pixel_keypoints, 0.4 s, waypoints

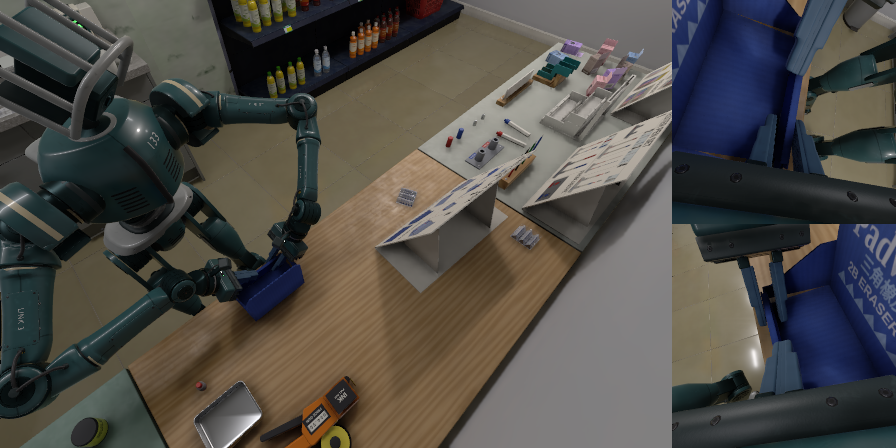R -235 145 902, 61 1 79, 59 66 -47, 0. L -186 116 947, -52 71 47, -66 -69 30, 19. Base. Camera 866, -2 -57 -82

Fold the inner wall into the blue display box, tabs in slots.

R377577482413566488418577484 L452510501432548500441565492 B500500500
